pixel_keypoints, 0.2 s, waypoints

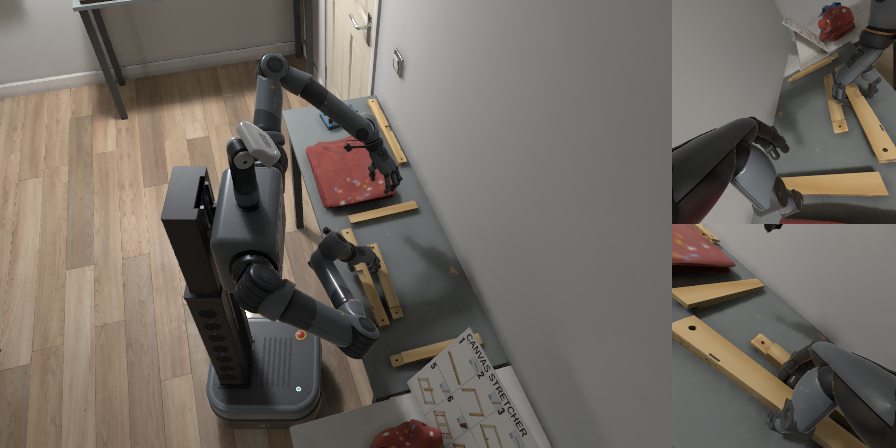R 86 145 1842, -1 60 80, 95 -24 19, 43, tips 17 17 123, 26 77 124, 6 77 125, -15 77 121. L 157 -141 1886, -2 61 79, -70 -57 42, 56, tips 17 -11 124, 27 -82 125, 6 -83 125, -16 -83 121. Base. Camera 1575, 2 -61 -79

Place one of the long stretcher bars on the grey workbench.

R526533503514567502534558503t500500500i500500500m500500500r500500500 L546403500535429501552448499t500500500i500500500m500500500r500500500 B500500500
